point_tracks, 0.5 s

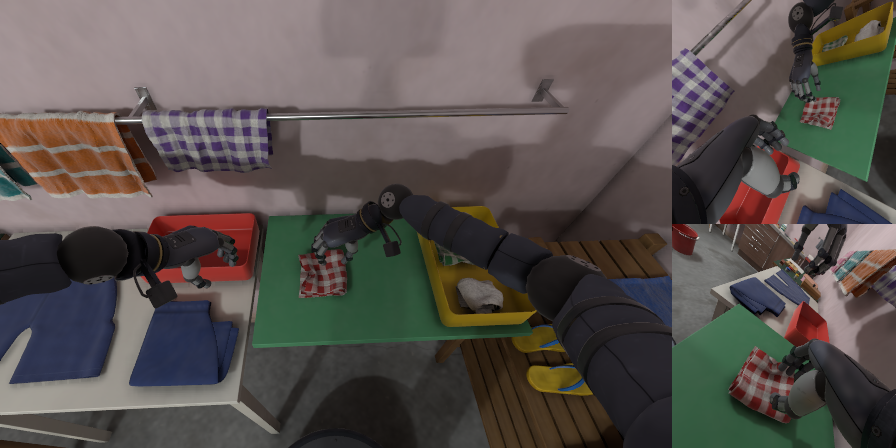R -3 87 749, -12 64 76, -99 -4 -12, 36, tips 15 23 124, 21 73 125, 4 74 125, -12 73 122, -27 76 110. L -229 91 594, 5 59 81, -60 67 -45, 44, tips 15 -17 124, 21 -76 125, 4 -76 125, -13 -76 121, -28 -78 109. Base. Head 0 50. Camera 1527, 0 -64 -77
0: (340.0, 227.6, 0.658)
1: (344.9, 258.8, 0.752)
2: (322.3, 258.2, 0.745)
3: (0.015, 0.023, 0.124)
4: (0.021, 0.073, 0.125)
5: (0.004, 0.074, 0.125)
6: (-0.012, 0.073, 0.122)
7: (-0.027, 0.076, 0.110)
10: (190.5, 235.9, 0.497)
11: (204.3, 282.4, 0.580)
12: (229.5, 258.3, 0.608)
13: (0.015, -0.017, 0.124)
14: (0.021, -0.076, 0.125)
15: (0.004, -0.076, 0.125)
16: (-0.013, -0.076, 0.121)
17: (-0.028, -0.078, 0.109)
base: (0.000, 0.000, 0.000)
head: (0.000, 0.874)

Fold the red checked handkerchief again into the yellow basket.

0: (348.7, 240.7, 0.696)
1: (352.0, 268.9, 0.790)
2: (330.9, 268.4, 0.784)
3: (0.015, 0.022, 0.124)
4: (0.021, 0.072, 0.125)
5: (0.004, 0.072, 0.125)
7: (-0.027, 0.075, 0.110)
10: (190.4, 236.0, 0.497)
11: (204.2, 282.4, 0.580)
12: (229.4, 258.3, 0.608)
13: (0.015, -0.018, 0.124)
16: (-0.012, -0.076, 0.121)
head: (0.002, 0.874)
